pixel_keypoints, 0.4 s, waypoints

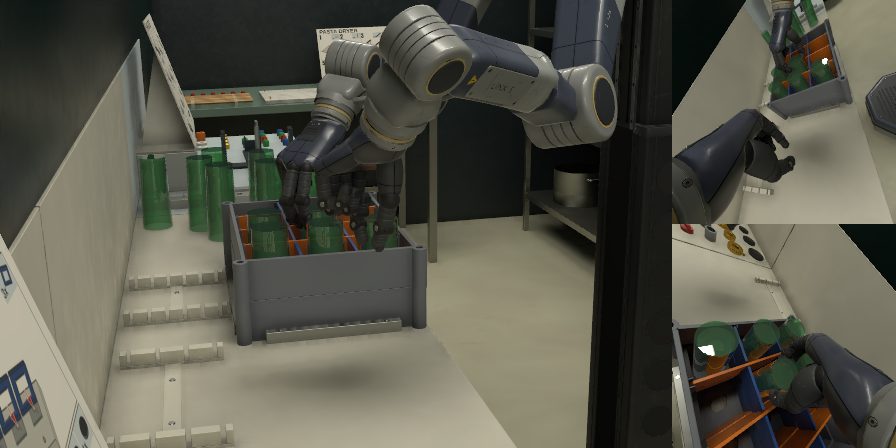R -28 -12 1288, 4 96 26, -64 22 -73, 43, tips 15 17 124, 24 75 125, 6 75 125, -10 42 56, -22 42 51. L 37 13 986, 3 96 28, 57 21 -79, 5, tips 15 -32 124, 16 -61 125, 6 -43 74, -10 -40 66, -21 -39 60. Base. Camera 475, -3 -96 -27

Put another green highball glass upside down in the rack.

R476364500496479503464495497t500494500i500506500m500506500r500499501l500500500 L530356500538519502526512499t500500500i499501500m500500500r500500500l500500500 B499500500
